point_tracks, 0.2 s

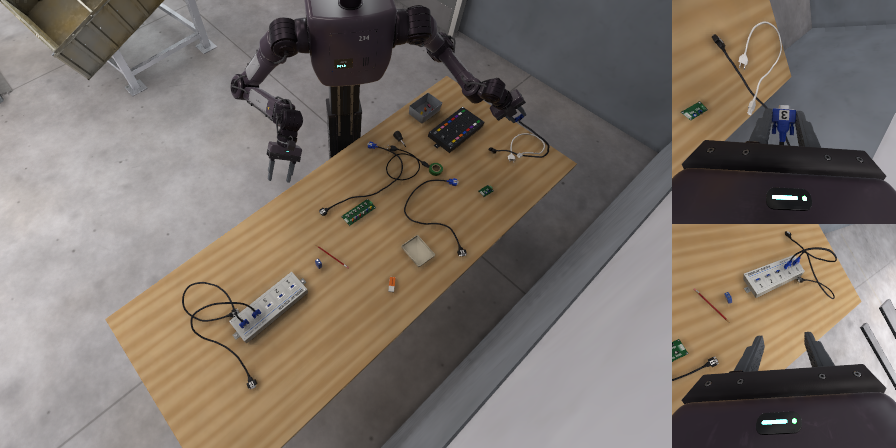R -201 -165 1402, -24 89 40, -91 -5 -42, 58. L 709 -420 1535, 72 26 64, 68 -45 -58, 33. Base. Camera 1505, -2 -48 -88
0: (284.7, 144.2, 1.354)
1: (288.9, 177.9, 1.418)
2: (267.7, 175.6, 1.385)
10: (503.3, 101.1, 1.458)
11: (523.5, 111.1, 1.520)
12: (510.6, 119.4, 1.550)
base: (0.000, 0.000, 0.000)

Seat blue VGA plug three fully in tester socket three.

10: (506.2, 92.9, 1.421)
11: (525.3, 107.4, 1.482)
12: (520.8, 111.3, 1.492)
